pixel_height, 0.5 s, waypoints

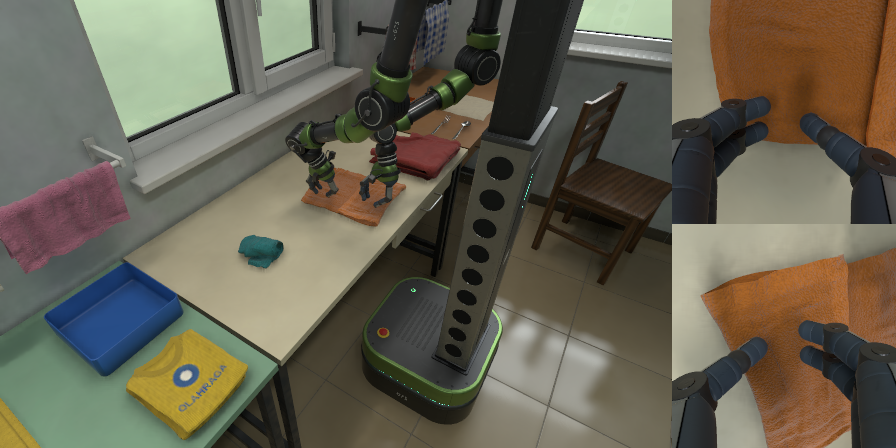R 97 770 1099, -35 93 8, -74 -33 58, 25, tips 0 -22 146, 12 20 147, -12 20 147. L -67 777 1167, -2 93 36, 84 22 -50, 24, tips 0 22 146, 12 -19 147, -12 -20 147. Base. Camera 979, -2 62 78, 100 3 0

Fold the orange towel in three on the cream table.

R385185214502497486512t500495500i500506500m500506500 L337192214485500504511t500505500i500494500m500494500 B500500500
